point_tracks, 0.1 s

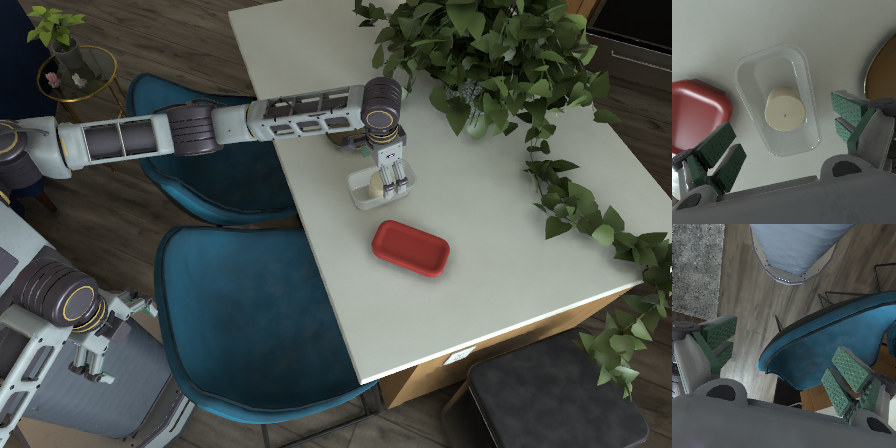R -369 203 811, -1 50 87, 40 -79 46, 112. L 108 -118 1072, 10 46 88, -37 -81 46, 112. Camera 1876, 1 -50 -87
0: (92.5, 317.9, 0.707)
1: (98.7, 375.8, 0.780)
2: (145.0, 306.8, 0.841)
10: (381.2, 139.5, 0.966)
11: (370.4, 150.4, 1.102)
12: (394.2, 194.0, 1.042)

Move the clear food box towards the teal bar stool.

0: (92.4, 318.2, 0.707)
1: (98.7, 376.1, 0.780)
2: (145.0, 307.0, 0.841)
10: (380.9, 145.9, 0.986)
11: (370.4, 155.8, 1.122)
12: (393.6, 199.0, 1.061)
